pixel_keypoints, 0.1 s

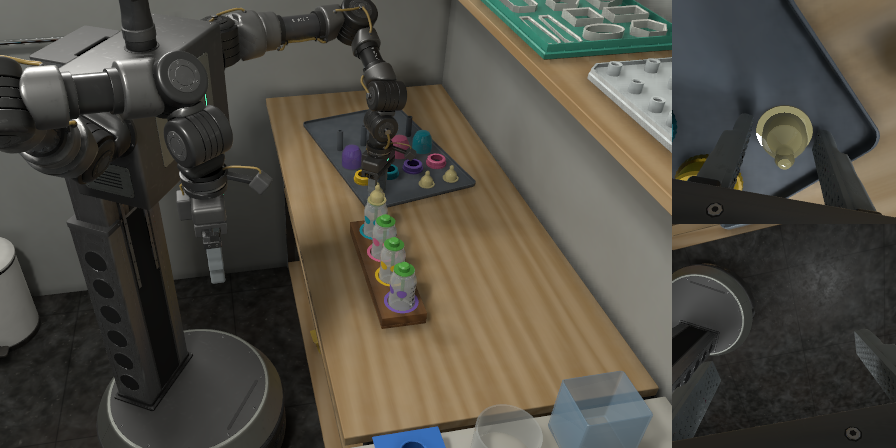R -193 42 1058, 0 79 61, 21 60 -78, 110. L 114 -91 1829, -1 80 61, -48 53 -70, 50. Base. Camera 1855, 1 -80 -61

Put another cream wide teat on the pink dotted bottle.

R370446500 L542393500536455505543444495 B500500500
